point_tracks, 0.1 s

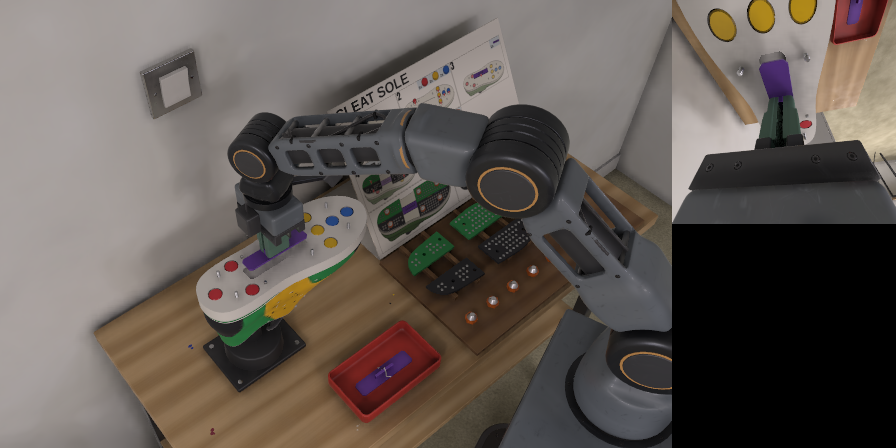R -92 28 1122, 3 68 73, 63 55 -54, 4. Camera 1118, -1 -64 -77
0: (265.9, 184.0, 1.035)
1: (268.7, 237.5, 1.129)
2: (278.0, 246.4, 1.116)

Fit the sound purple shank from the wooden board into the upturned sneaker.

0: (266.3, 188.9, 1.043)
1: (269.4, 242.3, 1.135)
2: (277.2, 249.9, 1.124)
